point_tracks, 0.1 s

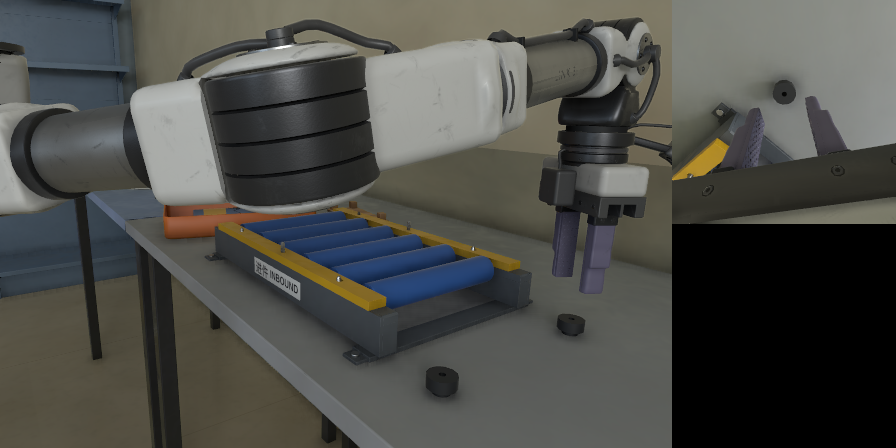R 260 53 533, -2 97 22, 11 22 -97, 43. Base. Camera 1043, 2 -97 -24
0: (590.6, 161.1, 0.506)
1: (559.8, 263.7, 0.563)
2: (593.7, 282.3, 0.502)
base: (0.000, 0.000, 0.000)

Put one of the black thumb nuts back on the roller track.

0: (588.7, 176.6, 0.509)
1: (557.0, 277.0, 0.566)
2: (593.6, 297.0, 0.506)
